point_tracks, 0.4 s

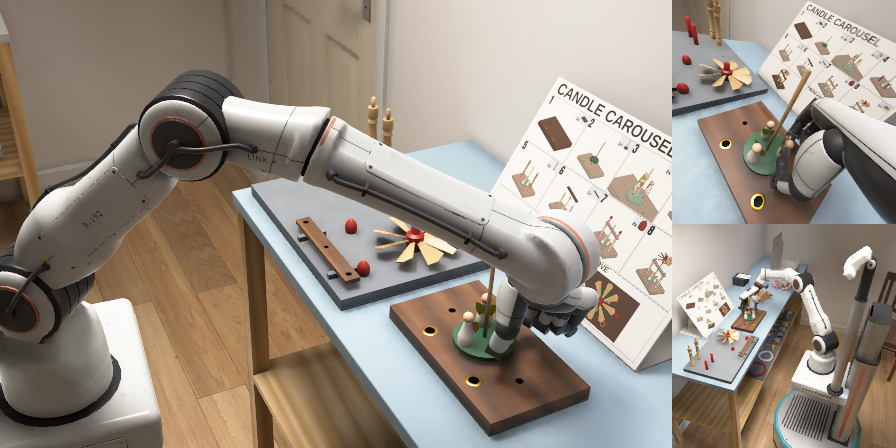R 238 160 1150, -20 76 62, 56 -44 70, 9, tips 25 44 155, 25 84 156, 9 64 89, -15 61 80, -31 59 73. Base. Camera 1609, 0 -85 -53
0: (535.5, 276.4, 1.075)
1: (501.3, 343.5, 1.140)
2: (509.8, 332.5, 1.160)
3: (0.025, 0.044, 0.155)
4: (0.025, 0.084, 0.156)
5: (0.009, 0.064, 0.089)
6: (-0.015, 0.061, 0.080)
7: (-0.031, 0.059, 0.073)
base: (0.000, 0.000, 0.000)

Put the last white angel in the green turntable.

0: (535.4, 279.6, 1.077)
1: (503.1, 344.7, 1.146)
2: (508.9, 336.9, 1.160)
3: (0.025, 0.050, 0.153)
4: (0.026, 0.079, 0.154)
5: (0.009, 0.063, 0.089)
6: (-0.015, 0.061, 0.079)
7: (-0.030, 0.059, 0.073)
